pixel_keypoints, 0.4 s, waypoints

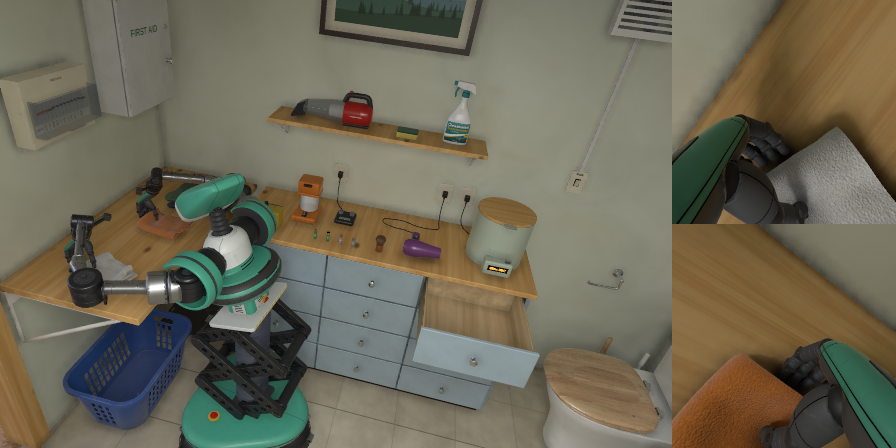R -849 -30 2047, 14 89 44, -93 -4 37, 55, tips 15 12 125, 21 82 125, 4 81 125, -13 82 122, -28 84 110. L -957 151 1733, 12 91 40, 85 12 -52, 55, tips 15 -12 125, 21 -82 125, 4 -81 125, -13 -82 121, -28 -85 109. Base. Camera 2011, 10 -85 -52

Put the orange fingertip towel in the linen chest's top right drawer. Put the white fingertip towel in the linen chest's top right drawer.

R306454501320490502309489499t500511499i500495499m500497500r500494500l500494500 L243516501259560503249555499t500489498i500506500m500503500r500506500l500506500 B500500500
